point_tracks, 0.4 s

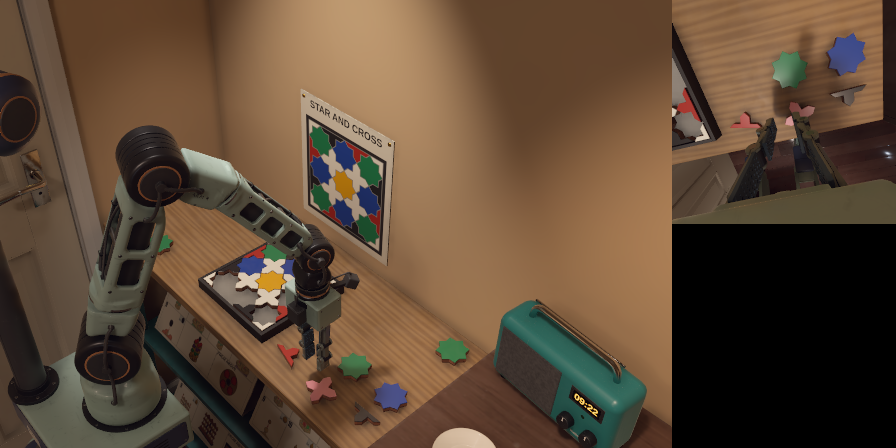R -40 258 1544, 1 77 64, 68 46 -57, 30. Base. Camera 1241, 0 -78 -62
0: (312.7, 311.4, 1.467)
1: (306.4, 346.6, 1.558)
2: (323.1, 360.6, 1.530)
base: (0.000, 0.000, 0.000)

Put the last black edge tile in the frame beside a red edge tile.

0: (348.5, 346.0, 1.412)
1: (338.7, 381.1, 1.502)
2: (358.2, 397.1, 1.471)
